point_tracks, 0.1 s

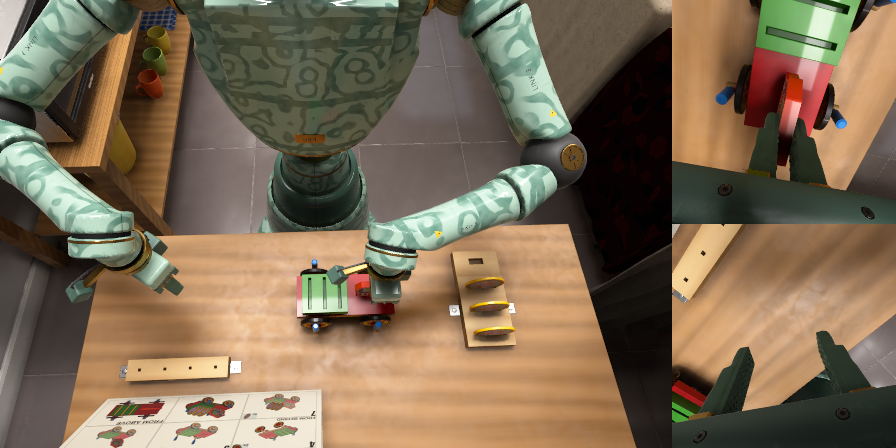R -316 99 737, -1 41 91, -85 -48 21, 60. L 81 119 791, -1 42 91, -3 -91 42, 11. Base. Camera 885, 1 -42 -91
0: (130.6, 254.8, 0.628)
1: (177.6, 288.9, 0.729)
2: (143.9, 266.6, 0.746)
10: (384.1, 264.0, 0.682)
11: (375.9, 276.3, 0.798)
12: (377.1, 292.0, 0.785)
base: (0.000, 0.000, 0.000)

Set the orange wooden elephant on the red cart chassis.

0: (130.5, 254.9, 0.628)
1: (177.5, 288.9, 0.729)
2: (143.8, 266.6, 0.746)
10: (383.5, 264.8, 0.686)
11: (375.5, 279.7, 0.799)
12: (376.3, 289.6, 0.791)
